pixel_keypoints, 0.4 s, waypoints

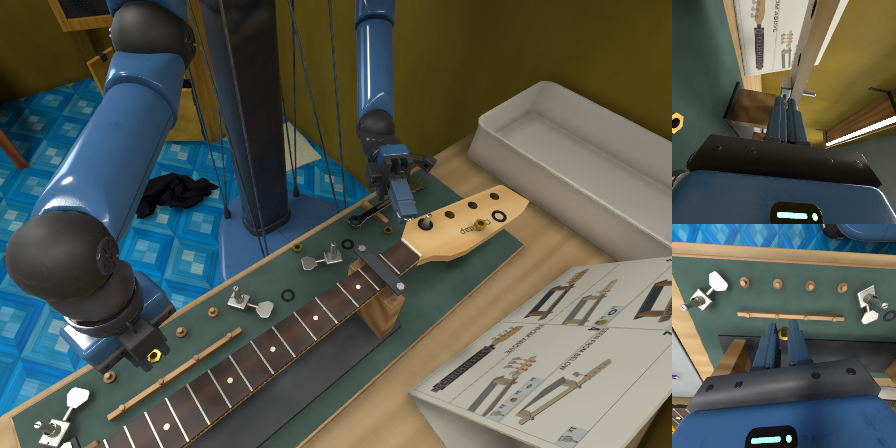R -241 166 493, -6 63 78, 60 -60 53, 16. L 119 -17 636, 17 78 -60, 6 -62 -79, 4. Base. Camera 605, 6 -62 -78

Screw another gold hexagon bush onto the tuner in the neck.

R360550497381636506383615493 L551410500571477503568488497 B500500500
